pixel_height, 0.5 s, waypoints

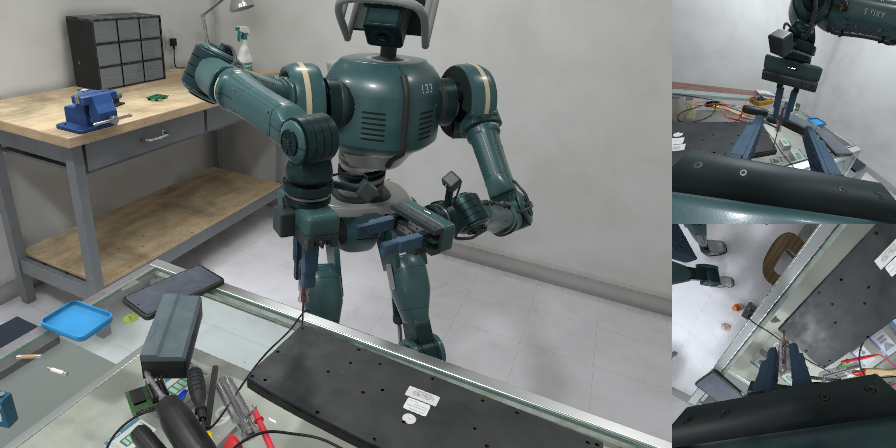R -23 409 664, 0 100 1, 44 1 -90, 16. L 83 379 733, -83 0 -55, -55 -1 83, 55. Camera 530, 2 44 90, 100 -6 0

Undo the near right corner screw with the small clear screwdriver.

R303276118500408499484 L374238151
